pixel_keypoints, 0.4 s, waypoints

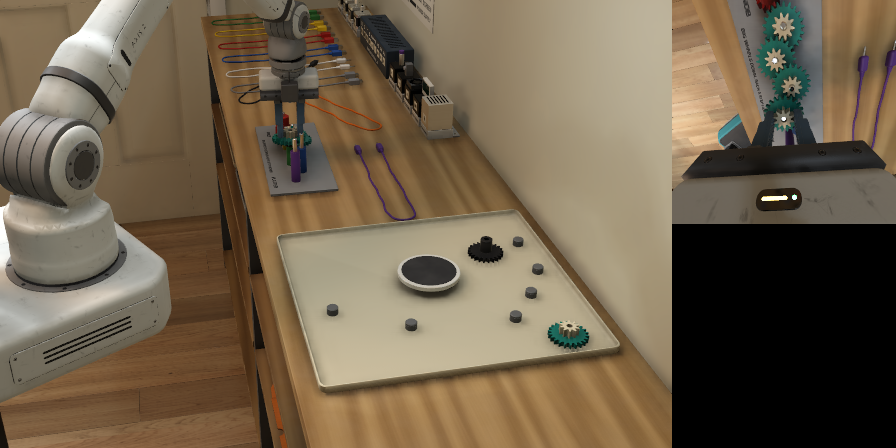R -90 -183 1854, 1 87 50, 100 -5 8, 27. Base. Camera 837, -1 -87 -49

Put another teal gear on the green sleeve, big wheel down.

R452280503444366503464365502 B500500500
